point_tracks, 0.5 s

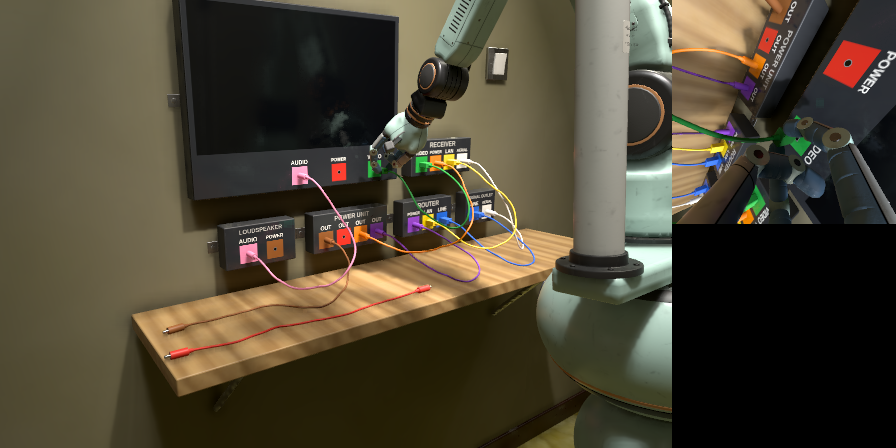R 109 -127 1140, -38 60 71, -39 -80 46, 23, tips 0 28 102, 15 -1 145, -15 0 145. Base. Camera 1171, -1 -98 -22
0: (408.7, 128.5, 1.055)
1: (387.2, 174.2, 1.130)
2: (379.0, 160.0, 1.150)
3: (0.000, 0.028, 0.102)
4: (0.015, -0.001, 0.145)
5: (-0.015, 0.000, 0.145)
base: (0.000, 0.000, 0.000)

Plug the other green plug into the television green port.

0: (410.1, 128.1, 1.052)
1: (387.0, 171.6, 1.130)
2: (381.5, 162.2, 1.143)
3: (0.000, 0.029, 0.102)
4: (-0.004, -0.001, 0.136)
5: (0.004, -0.001, 0.137)
